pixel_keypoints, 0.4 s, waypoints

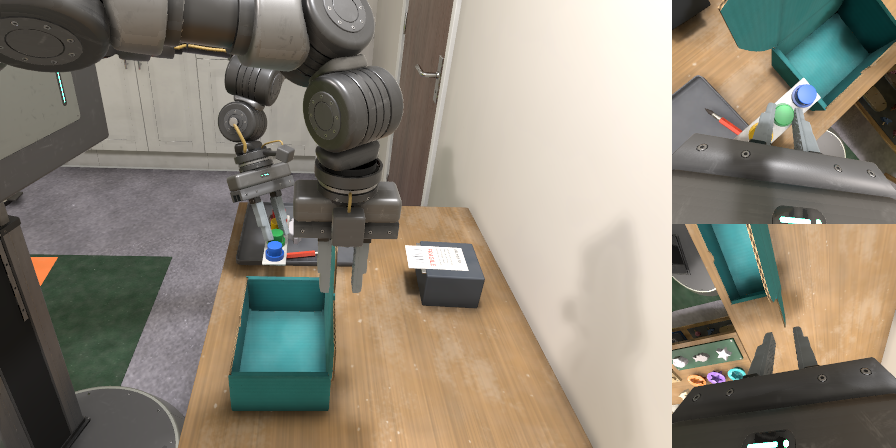R 6 66 590, -5 85 53, 100 2 7, 26. L -112 14 937, 27 95 13, -78 30 -55, 24. Base. Camera 644, 5 -85 -53

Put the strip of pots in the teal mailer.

R510448501 L434478355449587363460581351 B500500500
